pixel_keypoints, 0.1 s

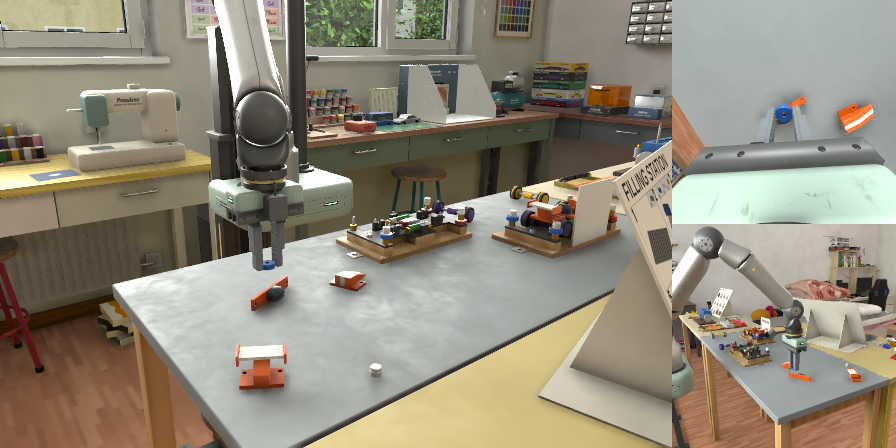R -109 58 845, 0 95 30, 84 -16 53, 23. Camera 373, 0 -95 -31

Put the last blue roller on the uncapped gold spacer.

R448427546445533552456530537
